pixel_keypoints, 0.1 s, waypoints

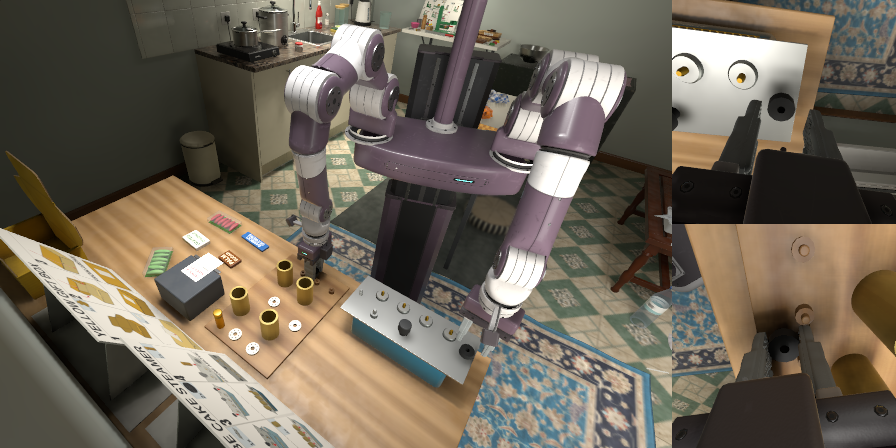R -61 131 963, -6 77 64, -50 53 -69, 28. L 283 238 699, -6 76 64, 77 45 -46, 42. Base. Camera 746, 6 -77 -64

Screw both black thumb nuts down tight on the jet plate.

R479511476482553475475566481 L658618500 B500500500
